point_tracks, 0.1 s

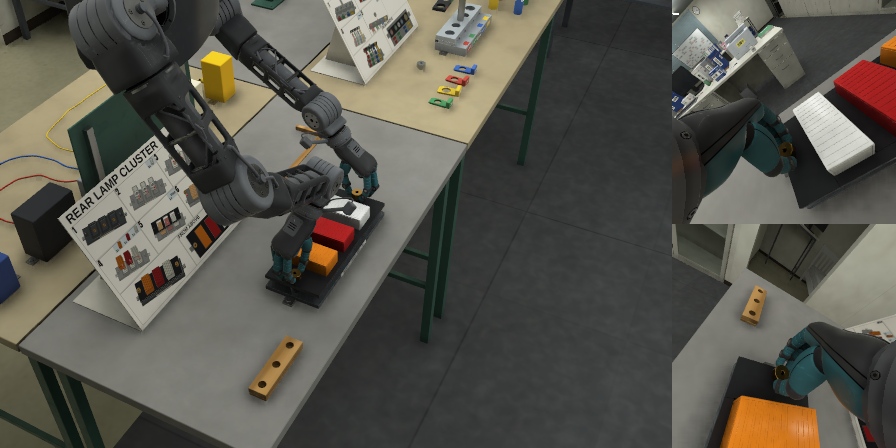R -89 105 1695, 0 74 67, -68 49 -54, 20, tips 15 29 124, 24 63 125, 6 64 125, -10 41 63. L 53 -77 1900, 1 74 68, -88 -32 36, 21, tips 16 -26 124, 24 -62 125, 6 -62 125, -10 -40 64. Base. Camera 1280, 0 -74 -67
0: (291.9, 230.9, 1.615)
1: (300.5, 266.4, 1.706)
2: (287.6, 276.0, 1.685)
3: (0.015, 0.029, 0.124)
4: (0.024, 0.063, 0.125)
5: (0.006, 0.064, 0.125)
6: (-0.010, 0.041, 0.063)
10: (357.2, 152.5, 1.819)
11: (349.3, 189.1, 1.907)
12: (364.1, 194.2, 1.893)
13: (0.016, -0.026, 0.124)
14: (0.024, -0.062, 0.125)
15: (0.006, -0.062, 0.125)
16: (-0.010, -0.040, 0.064)
base: (0.000, 0.000, 0.000)

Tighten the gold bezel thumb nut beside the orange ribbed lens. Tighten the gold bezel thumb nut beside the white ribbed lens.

0: (291.8, 231.0, 1.614)
1: (298.6, 269.2, 1.699)
2: (288.5, 273.2, 1.690)
3: (0.017, 0.043, 0.119)
4: (0.023, 0.056, 0.123)
5: (0.006, 0.058, 0.123)
6: (-0.010, 0.041, 0.060)
10: (356.7, 152.8, 1.818)
11: (352.8, 189.9, 1.905)
12: (359.8, 194.7, 1.891)
13: (0.017, -0.047, 0.117)
14: (0.022, -0.053, 0.122)
15: (0.006, -0.050, 0.121)
16: (-0.010, -0.040, 0.062)
